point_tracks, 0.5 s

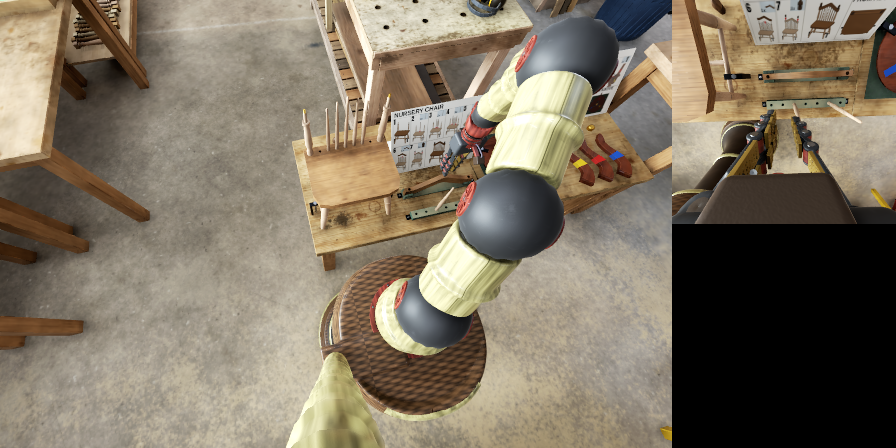R 411 -204 1049, -1 36 93, 97 -21 9, 24. Base. Camera 1236, 0 -36 -93
0: (462.7, 146.5, 0.937)
1: (443.0, 167.7, 1.047)
2: (454.4, 165.4, 1.051)
base: (0.000, 0.000, 0.000)

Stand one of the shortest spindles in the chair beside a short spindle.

0: (471.6, 161.3, 0.974)
1: (451.9, 180.3, 1.084)
2: (463.0, 177.9, 1.087)
